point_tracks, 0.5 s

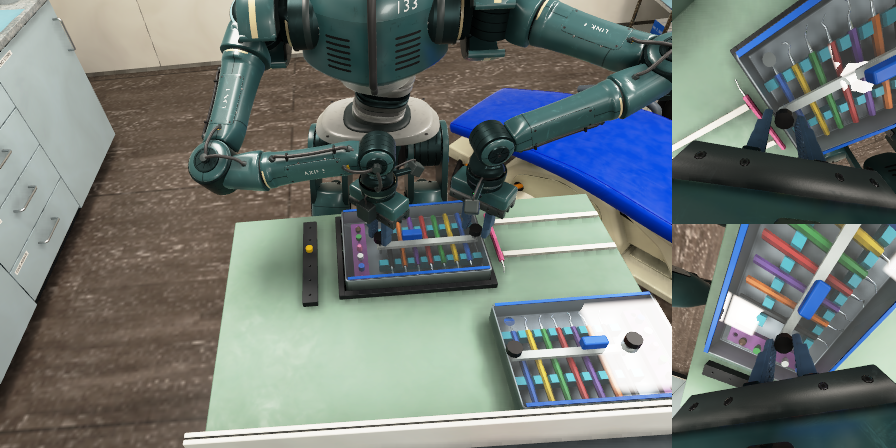R 88 22 985, 8 68 73, 70 48 -53, 24. L 280 5 979, 8 68 73, -76 -43 49, 32. Base. Camera 1647, -8 -69 -72
0: (377.5, 190.6, 0.898)
1: (370.7, 228.7, 0.997)
2: (387.1, 239.5, 0.974)
10: (483.5, 180.9, 0.892)
11: (463.7, 220.0, 0.992)
12: (487.2, 231.2, 0.967)
base: (0.000, 0.000, 0.000)

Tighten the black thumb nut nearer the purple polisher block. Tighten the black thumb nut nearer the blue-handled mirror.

0: (377.6, 190.5, 0.898)
1: (375.2, 231.5, 0.991)
2: (382.6, 236.5, 0.980)
10: (483.6, 181.2, 0.892)
11: (461.9, 226.6, 0.980)
12: (488.2, 224.9, 0.978)
